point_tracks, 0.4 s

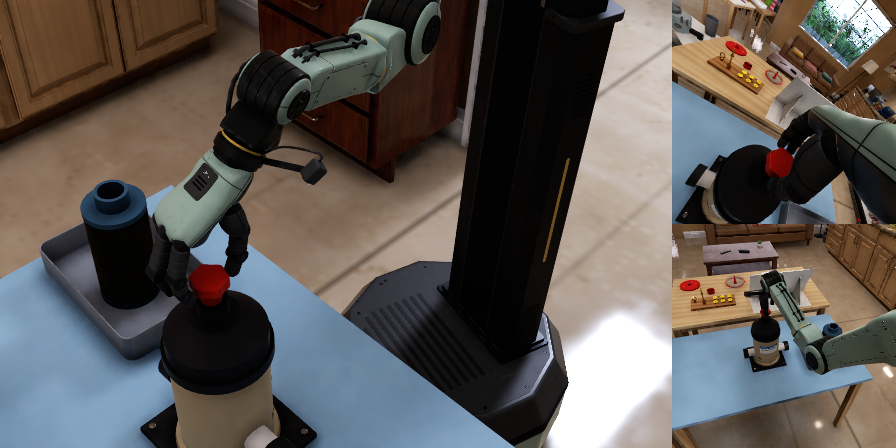R -164 68 1121, -2 73 68, -80 40 -45, 50, tips 19 21 148, 31 90 150, 8 91 150, -13 49 78. Camera 1155, 1 -74 -67
0: (198.4, 206.3, 1.040)
1: (230.3, 264.9, 1.137)
2: (182.5, 288.3, 1.106)
3: (0.019, 0.021, 0.148)
4: (0.031, 0.090, 0.150)
5: (0.008, 0.091, 0.150)
6: (-0.013, 0.049, 0.078)

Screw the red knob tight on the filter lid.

0: (197.7, 205.8, 1.041)
1: (219.7, 258.8, 1.146)
2: (192.7, 295.1, 1.098)
